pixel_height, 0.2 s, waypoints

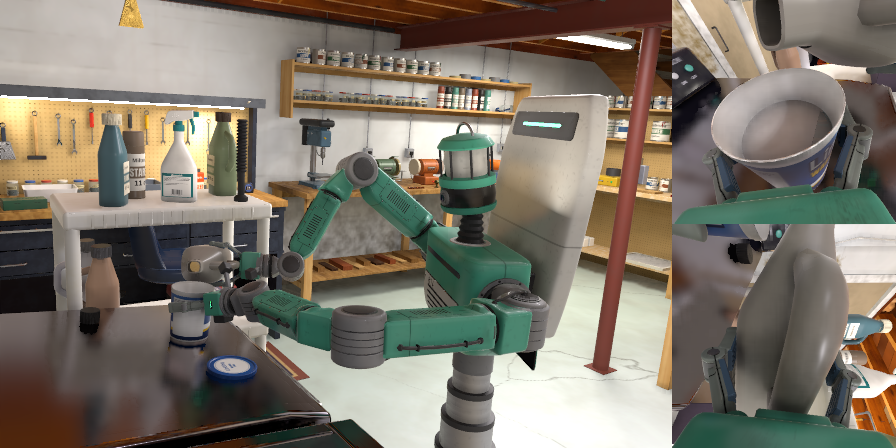R -317 427 1483, -100 0 -4, -1 -98 22, 94. L -337 486 1334, -83 24 50, 53 8 84, 102. Base. Camera 629, 1 20 98, 100 -5 0

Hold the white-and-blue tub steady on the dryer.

R210260209506500502490 L189302143500500501494 B500500500
